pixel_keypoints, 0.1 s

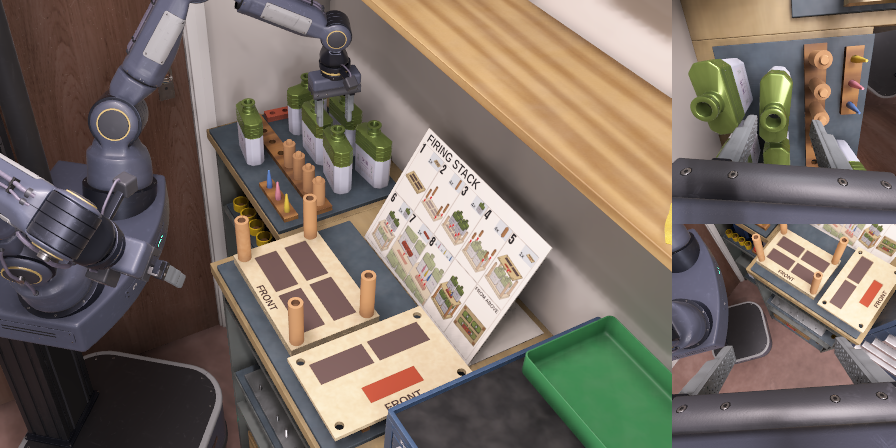R -285 65 1204, 20 28 94, 93 26 -28, 110. L -4 -246 1889, -1 74 67, -95 20 -24, 58. Base. Camera 1300, 1 -74 -67

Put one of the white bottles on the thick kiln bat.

R269533500270546500345582500 L502277510485347510517338510 B500500500
